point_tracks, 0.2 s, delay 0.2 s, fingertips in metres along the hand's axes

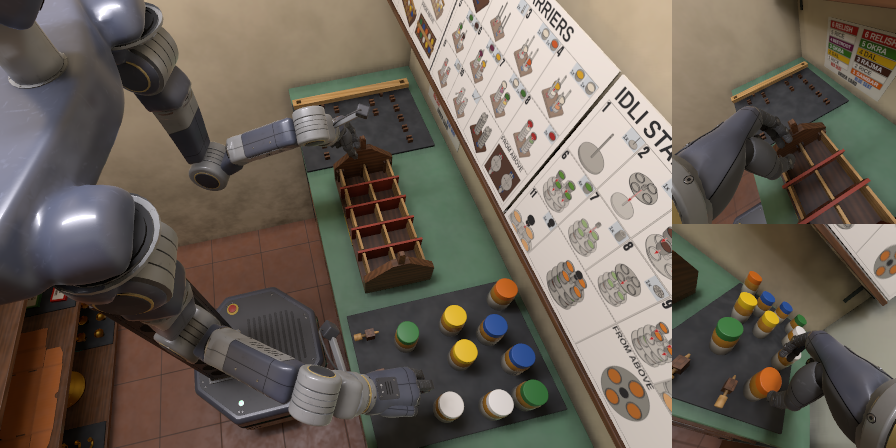R 118 313 761, 20 50 85, 97 -23 -9, 58, tips 15 11 125, 23 83 126, 6 84 125, -10 40 66, -21 39 60. L 45 -188 1020, 43 50 75, 7 81 -58, 17, tips 15 -31 124, 24 -63 125, 6 -62 125, -10 -40 65, -22 -40 58. Base. Camera 944, -6 -52 -85
0: (392.5, 377.3, 0.659)
1: (377.1, 392.1, 0.764)
2: (417.5, 384.1, 0.758)
3 thumb: (0.015, 0.011, 0.125)
4 index: (0.023, 0.083, 0.126)
5 middle: (0.006, 0.084, 0.125)
6 ring: (-0.010, 0.040, 0.066)
7 little: (-0.021, 0.039, 0.060)
10: (332.0, 115.8, 0.930)
11: (353.5, 154.0, 1.009)
12: (352.1, 143.9, 1.030)
13 thumb: (0.015, -0.031, 0.124)
14 index: (0.024, -0.063, 0.125)
15 middle: (0.006, -0.062, 0.125)
16 ring: (-0.010, -0.040, 0.065)
17 little: (-0.022, -0.040, 0.058)
base: (0.000, 0.000, 0.000)

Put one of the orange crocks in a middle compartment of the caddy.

0: (392.5, 377.4, 0.660)
1: (377.3, 392.4, 0.765)
2: (417.6, 384.3, 0.758)
3 thumb: (0.015, 0.010, 0.125)
6 ring: (-0.010, 0.040, 0.067)
7 little: (-0.021, 0.039, 0.061)
10: (328.8, 93.1, 0.930)
11: (344.9, 133.3, 1.019)
12: (347.3, 120.7, 1.036)
13 thumb: (0.015, -0.029, 0.124)
14 index: (0.024, -0.065, 0.125)
15 middle: (0.006, -0.065, 0.125)
16 ring: (-0.010, -0.041, 0.067)
17 little: (-0.022, -0.039, 0.060)
